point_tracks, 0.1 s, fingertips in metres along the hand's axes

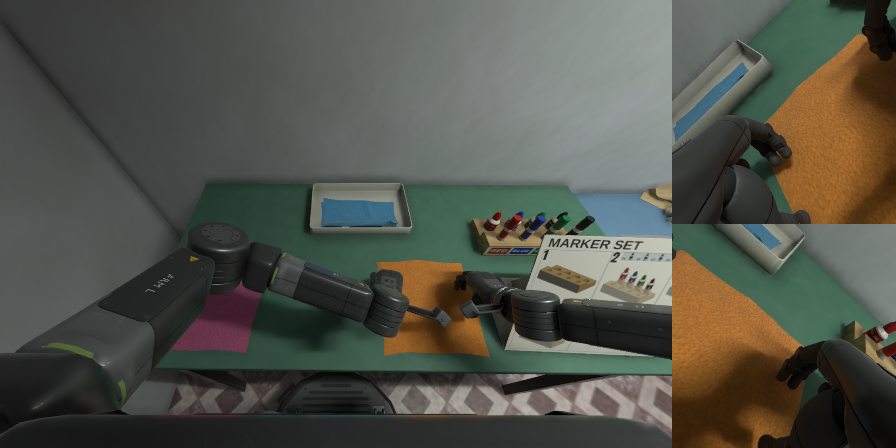R 332 195 667, 1 62 78, -1 -78 62, 56, tips 15 11 124, 24 82 125, 6 83 125, -10 40 66, -21 39 60. L 139 193 670, 7 62 79, -24 77 -59, 55, tips 15 -12 124, 24 -82 125, 6 -82 125, -10 -41 66, -21 -39 60. Base. Head 0 52. Camera 678, 0 -62 -79
0: (485.3, 277.8, 0.573)
1: (469.1, 313.8, 0.643)
2: (459.8, 285.2, 0.690)
3 thumb: (0.015, 0.011, 0.124)
4 index: (0.024, 0.082, 0.125)
5 middle: (0.006, 0.083, 0.125)
6 ring: (-0.010, 0.040, 0.066)
7 little: (-0.021, 0.039, 0.060)
10: (394.1, 276.9, 0.576)
11: (387.1, 312.1, 0.648)
12: (390.6, 284.6, 0.692)
13 thumb: (0.015, -0.012, 0.124)
14 index: (0.024, -0.082, 0.125)
15 middle: (0.006, -0.082, 0.125)
16 ring: (-0.010, -0.041, 0.066)
17 little: (-0.021, -0.039, 0.060)
base: (0.000, 0.000, 0.000)
head: (0.001, 0.907)

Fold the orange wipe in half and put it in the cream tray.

0: (484.1, 279.2, 0.577)
1: (468.2, 314.9, 0.648)
2: (459.0, 286.4, 0.695)
4 index: (0.024, 0.083, 0.125)
7 little: (-0.021, 0.038, 0.059)
10: (393.5, 277.9, 0.581)
11: (386.7, 312.8, 0.653)
12: (390.2, 285.4, 0.697)
17 little: (-0.021, -0.038, 0.059)
